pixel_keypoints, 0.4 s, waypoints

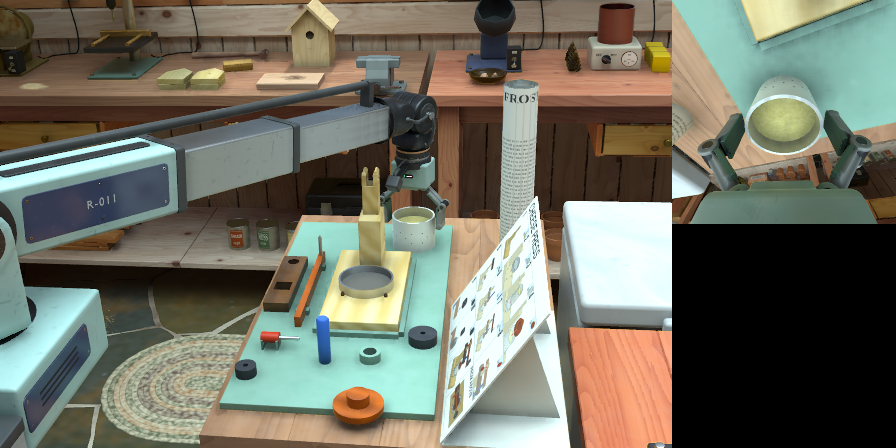R 151 0 1763, 5 91 41, -91 -13 39, 96. Base. Camera 1487, -5 -91 -41

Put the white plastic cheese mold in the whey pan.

R575413500599503502553494498
